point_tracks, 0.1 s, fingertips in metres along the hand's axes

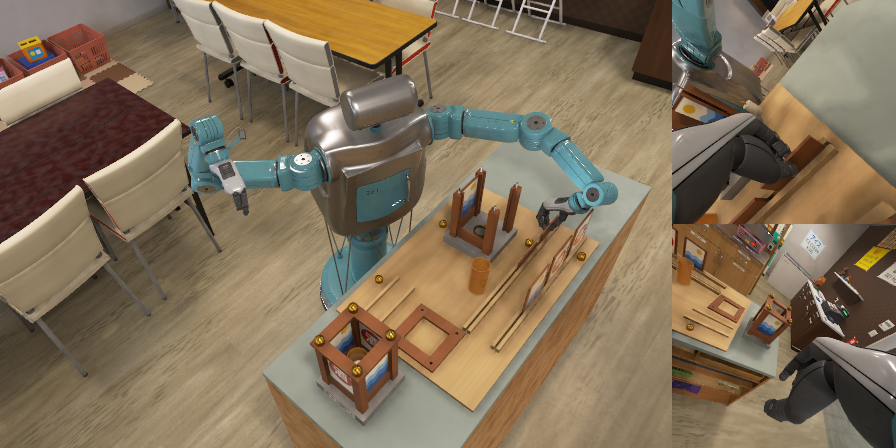R -255 -50 1384, 10 68 72, 42 63 -65, 20, tips 15 22 124, 15 71 126, 7 43 74. L 680 6 1615, 3 74 67, 73 44 -52, 0, tips 15 -40 125, 21 -55 125, 3 -55 126. Base. Camera 2101, -10 -68 -73
0: (230.5, 171.5, 1.297)
1: (239.3, 200.3, 1.398)
2: (243.7, 209.3, 1.371)
3 thumb: (0.015, 0.022, 0.124)
4 index: (0.015, 0.071, 0.126)
5 middle: (0.007, 0.043, 0.074)
10: (559.0, 195.6, 1.534)
11: (552.0, 226.3, 1.609)
12: (546.0, 223.5, 1.620)
13 thumb: (0.015, -0.040, 0.125)
14 index: (0.021, -0.055, 0.125)
15 middle: (0.003, -0.055, 0.126)
base: (0.000, 0.000, 0.000)

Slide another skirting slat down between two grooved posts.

0: (230.4, 171.4, 1.298)
1: (239.1, 200.2, 1.398)
2: (243.6, 209.3, 1.371)
3 thumb: (0.016, 0.022, 0.124)
4 index: (0.016, 0.071, 0.126)
5 middle: (0.006, 0.043, 0.073)
10: (560.9, 189.9, 1.517)
11: (553.7, 221.2, 1.593)
12: (547.6, 218.4, 1.603)
13 thumb: (0.016, -0.054, 0.120)
14 index: (0.020, -0.047, 0.122)
15 middle: (0.004, -0.049, 0.123)
